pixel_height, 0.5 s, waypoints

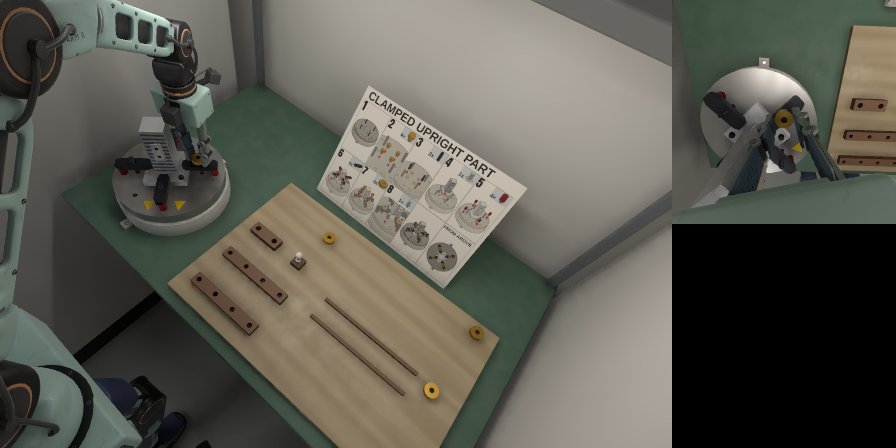R -240 679 615, 0 100 1, 93 0 -37, 29. Base. Camera 821, 10 83 55, 99 -12 0

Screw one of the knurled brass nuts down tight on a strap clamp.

R196154140500618501471 B500500500
